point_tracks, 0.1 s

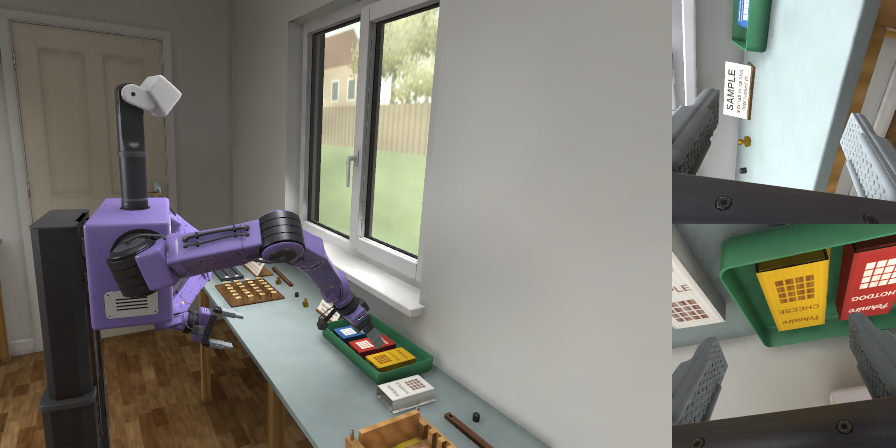R 95 325 1264, 48 75 46, -49 -21 85, 94. L -327 341 1381, 85 29 44, -35 93 6, 94. Base. Camera 1486, 4 -98 -22
0: (348.2, 307.1, 1.209)
1: (378.4, 342.7, 1.215)
2: (357.0, 326.1, 1.312)
10: (195.5, 322.6, 1.327)
11: (226.7, 346.0, 1.384)
12: (238.7, 313.3, 1.377)
base: (0.000, 0.000, 0.000)

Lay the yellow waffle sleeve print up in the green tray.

0: (333.6, 303.1, 1.160)
1: (364.9, 340.5, 1.167)
2: (343.7, 323.3, 1.263)
10: (195.5, 322.7, 1.327)
11: (226.7, 346.1, 1.384)
12: (238.8, 313.4, 1.377)
base: (0.000, 0.000, -0.001)
